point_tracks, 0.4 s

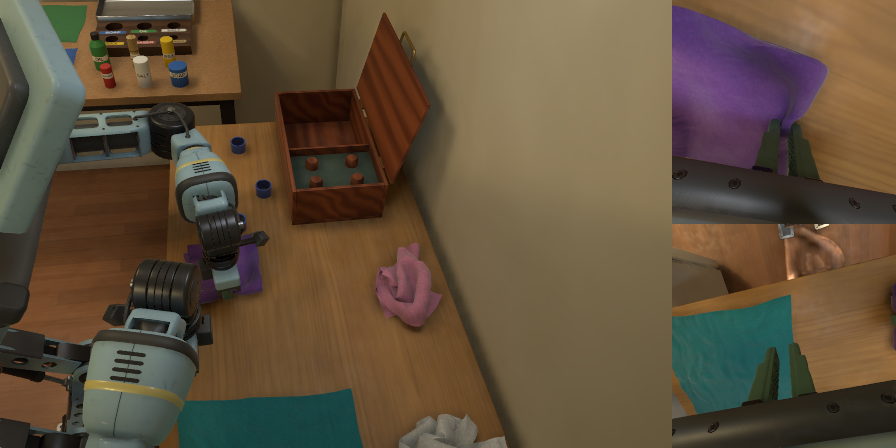R -232 221 829, -8 67 74, -19 -74 65, 13. L -233 141 1121, -9 63 77, 31 76 -58, 11. Base. Camera 959, 7 -66 -74
0: (176.7, 322.9, 0.740)
1: (187.8, 372.9, 0.818)
2: (187.6, 353.7, 0.840)
10: (221.1, 256.9, 1.028)
11: (227.0, 295.4, 1.112)
12: (224.2, 283.4, 1.130)
base: (0.000, 0.000, 0.000)

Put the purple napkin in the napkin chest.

0: (177.0, 322.9, 0.740)
1: (188.1, 372.9, 0.818)
2: (187.9, 353.7, 0.840)
10: (221.0, 250.8, 1.021)
11: (226.4, 288.9, 1.106)
12: (224.1, 279.1, 1.121)
